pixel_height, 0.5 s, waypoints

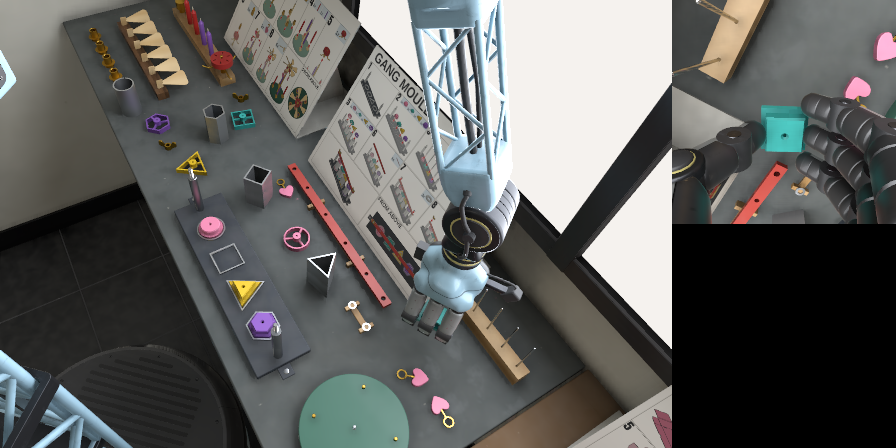R 219 818 400, 0 100 -3, -52 -2 -85, 31, tips 0 -28 176, 30 23 177, 0 27 179, -30 23 177. Camera 905, 5 82 57, 100 -6 0

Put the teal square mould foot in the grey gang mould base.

R374276130499424501485t500503499i500500500m500495499r500500500
